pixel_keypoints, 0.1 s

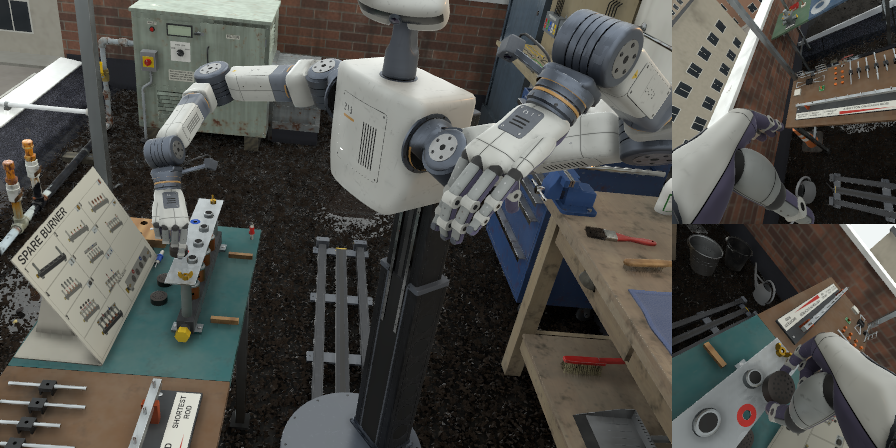R -364 55 1375, -12 85 52, 33 52 -79, 22, tips 15 21 124, 16 72 125, 7 44 63, -10 41 57, -22 41 51. L 171 -12 708, -10 85 52, 84 -21 51, 96, tips 15 12 123, 21 -106 124, 4 -106 125, -13 -107 122, -28 -104 102. Base. Camera 1832, 10 -85 -52

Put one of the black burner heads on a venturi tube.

R354468506354529502355539510t501517497i502483496m500500500r499500499l500500500 L665342500 B500500500
